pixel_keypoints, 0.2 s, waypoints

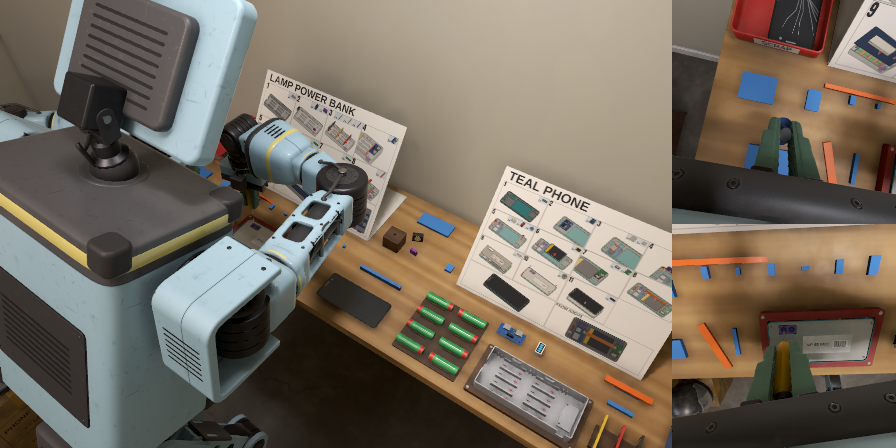R -207 -55 1357, 0 67 74, 91 31 -28, 13. L -377 -147 1463, 26 34 90, 81 43 -39, 10. Base. Camera 1075, -1 -67 -75

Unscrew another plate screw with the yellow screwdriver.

R405407504409459505413465504 L332384500360418501354413499 B500500500
